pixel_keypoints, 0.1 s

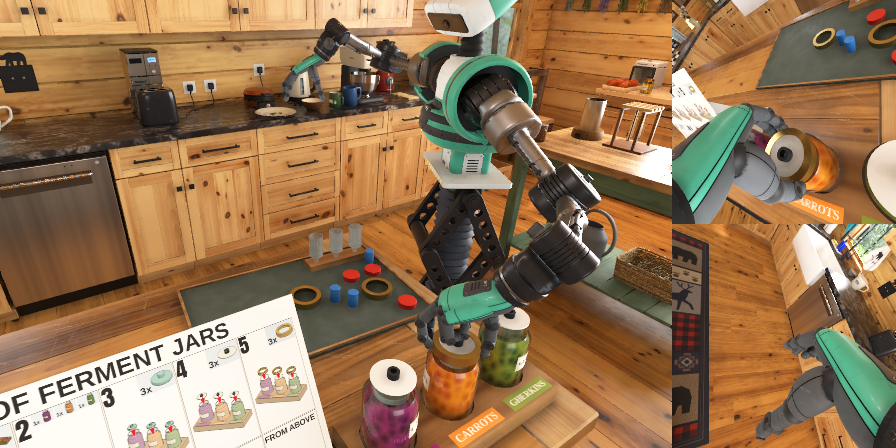R -102 -407 1393, -1 89 46, -100 -3 4, 96, tips 15 -12 123, 21 106 124, 4 106 125, -13 107 122, -28 104 102. L 187 185 669, -1 89 46, 94 17 -31, 66, tips 16 -7 125, 24 -88 125, 6 -87 125, -9 -41 58, -21 -40 53. Base. Camera 1547, 1 -89 -46

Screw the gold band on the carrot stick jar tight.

R467251499485311499450310499t500500500 L630583501641696490598664511t500476498i499513500m500512499r500500499l500499499 B500500500
